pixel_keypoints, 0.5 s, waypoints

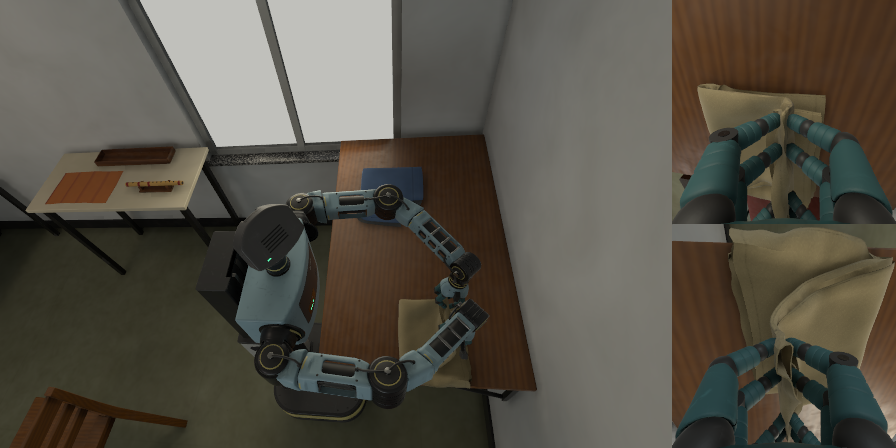R 370 363 1210, 2 53 85, -100 -5 6, 1, tips 18 -10 128, 19 7 127, -19 7 127, -19 -8 128. L 375 261 1284, -2 62 79, 100 6 -3, 3, tips 18 10 128, 19 -10 129, -19 -8 128, -19 8 128. Base. Camera 1326, -13 -57 -81

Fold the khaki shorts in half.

R634657525623673524620674523t500517491i500475484m500474484r500526484 L627595524618621523614620522t500484492i500528483m500526484r500474484 B500500500
